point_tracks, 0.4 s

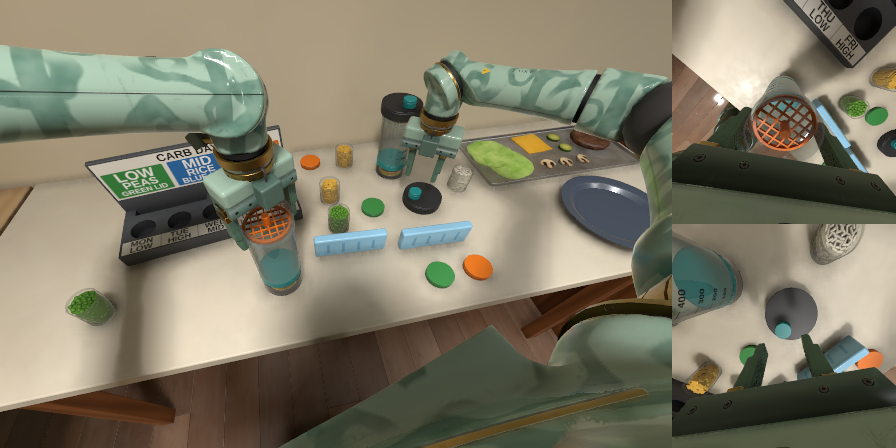R 200 -120 644, 1 63 78, 91 31 -26, 48. L -111 0 446, 0 63 78, 69 -56 45, 88. Base. Head -26 51. Camera 530, 0 -63 -78
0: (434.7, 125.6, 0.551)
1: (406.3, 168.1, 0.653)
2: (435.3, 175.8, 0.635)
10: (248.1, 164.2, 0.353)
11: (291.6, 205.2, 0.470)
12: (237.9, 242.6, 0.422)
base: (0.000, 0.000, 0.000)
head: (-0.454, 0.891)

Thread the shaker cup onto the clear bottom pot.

0: (434.3, 125.5, 0.552)
1: (406.1, 167.9, 0.654)
2: (435.1, 175.6, 0.636)
10: (250.3, 169.7, 0.362)
11: (296.8, 228.0, 0.453)
12: (238.4, 225.2, 0.456)
